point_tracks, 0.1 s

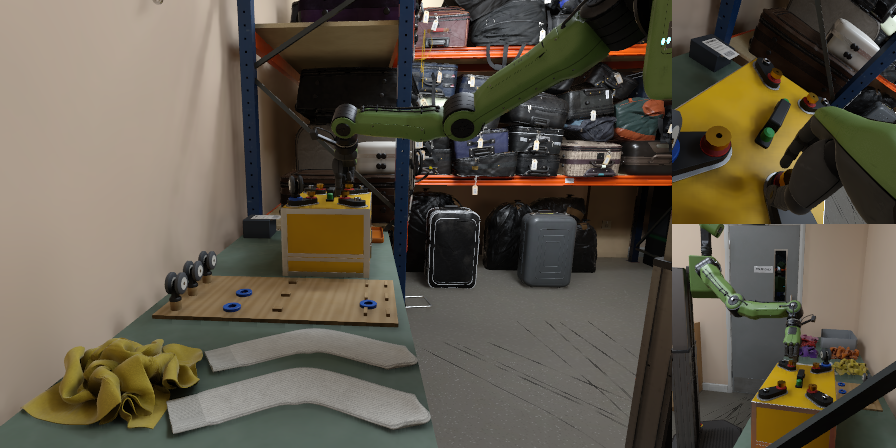R 11 -95 1201, -4 98 21, 9 -21 97, 13, tips 18 28 124, 15 69 125, 7 44 74, -10 40 66. Base. Camera 391, 0 -98 -20
0: (340.7, 148.3, 1.175)
1: (338.3, 191.0, 1.185)
2: (339.3, 189.6, 1.217)
3: (0.018, 0.028, 0.124)
4: (0.015, 0.069, 0.125)
5: (0.007, 0.044, 0.074)
6: (-0.010, 0.040, 0.066)
base: (0.000, 0.000, 0.000)

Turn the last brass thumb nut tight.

0: (343.0, 148.1, 1.166)
1: (341.6, 191.2, 1.174)
2: (343.0, 189.7, 1.209)
3: (0.016, 0.025, 0.124)
4: (0.015, 0.068, 0.125)
